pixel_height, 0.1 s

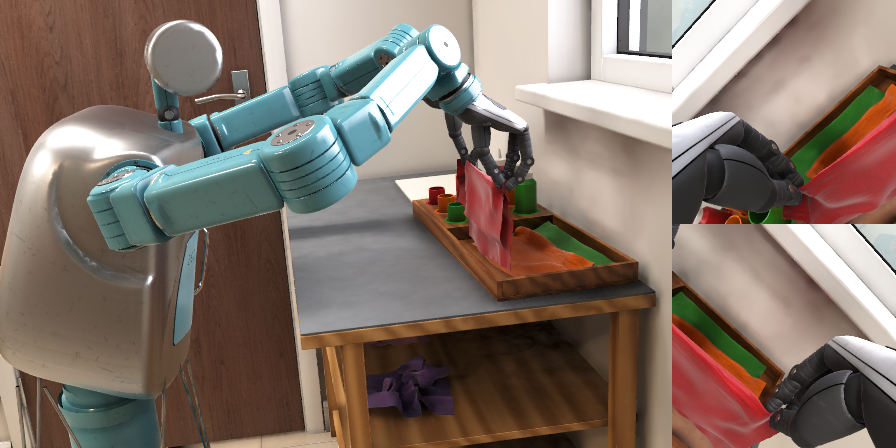R 226 264 1074, 1 100 0, 99 -1 14, 0, tips 12 45 122, 22 52 124, 3 56 125. L 208 265 1264, 1 100 0, -99 1 -15, 0, tips 14 -45 125, 23 -54 125, 4 -52 126. Base. Camera 442, -2 28 96, 100 9 0

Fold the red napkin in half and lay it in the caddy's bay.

R499178181t507526487i497482491m501488494 L466156180500500500500t505467482i497519491m501512493
